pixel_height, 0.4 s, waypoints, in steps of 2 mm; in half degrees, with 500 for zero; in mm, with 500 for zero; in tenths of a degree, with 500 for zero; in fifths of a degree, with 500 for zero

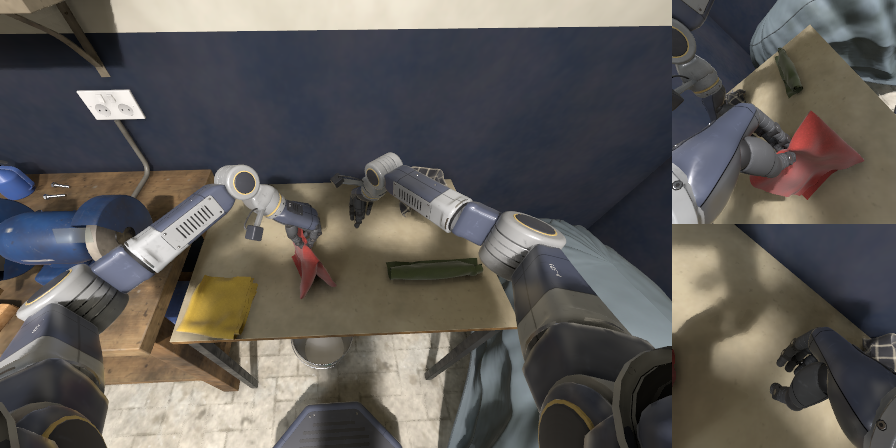R 60 616 530, -9 95 -29, -14 27 95, 24, tips 15 27 124, 21 66 125, 4 66 125, -12 67 122, -28 69 109. L -77 551 396, 0 100 0, -99 0 -15, 0, tips 16 -38 125, 21 -52 126, 4 -54 126, -13 -47 122, -28 -49 109. Base. Head -3 50. Camera 1504, 0 77 64, 100 0 0

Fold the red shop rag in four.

R355219444t500500500i500501500m500501500r500500500l499500500 L304235491t501479491i499512495m501508497r500500500l500500500 B500500500
